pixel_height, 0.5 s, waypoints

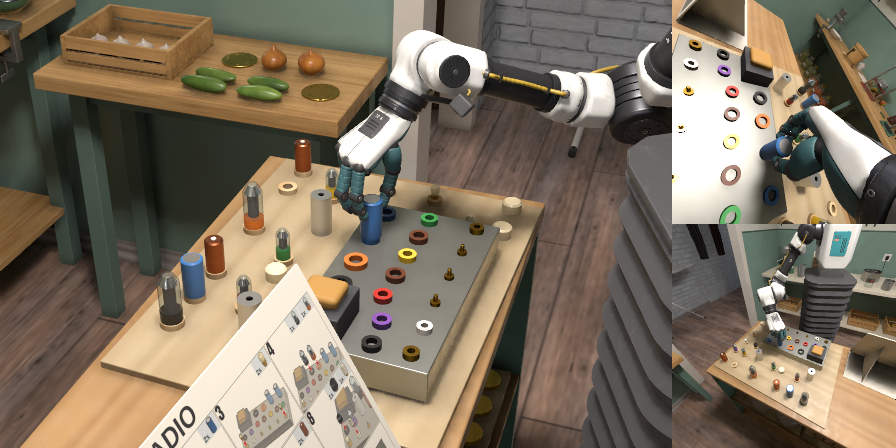R 49 761 1254, 0 100 1, -82 1 -58, 24, tips 14 26 124, 24 66 126, 6 65 125, -10 40 58, -21 40 52. Base. Camera 882, 0 53 85, 100 0 0

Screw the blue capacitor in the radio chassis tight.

R370205121500622500485t503516496i499490498m500493498r500502498l500502498 B500500500
